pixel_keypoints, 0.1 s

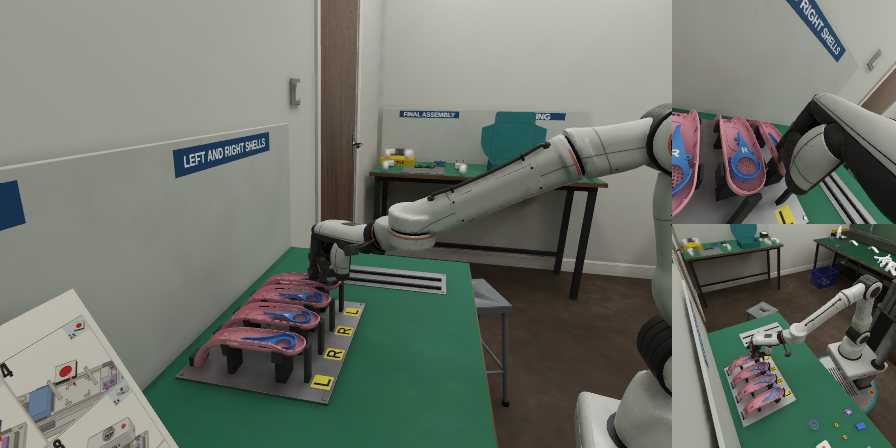R -48 121 958, -37 78 51, -56 -63 55, 0, tips 30 63 114, 24 68 177, 9 62 106, -14 57 94, -31 55 85. Base. Camera 476, 1 -96 -29

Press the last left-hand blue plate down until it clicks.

R498530507481594506477584506t500500500i500499500m500500500r500500500l500500500 B500500500
